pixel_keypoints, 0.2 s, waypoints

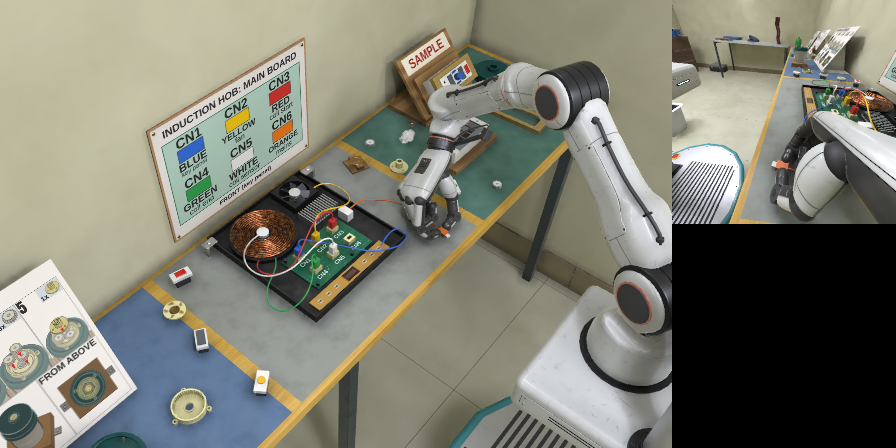R 242 25 1564, 30 88 36, -79 44 -42, 1, tips 25 49 154, 26 81 156, 9 62 100, -14 57 90, -30 56 81. Base. Camera 1153, 0 -69 -73

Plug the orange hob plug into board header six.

R590444500608511501599519499t501514494i503487493m500500496r500500496l501501497 B500500500
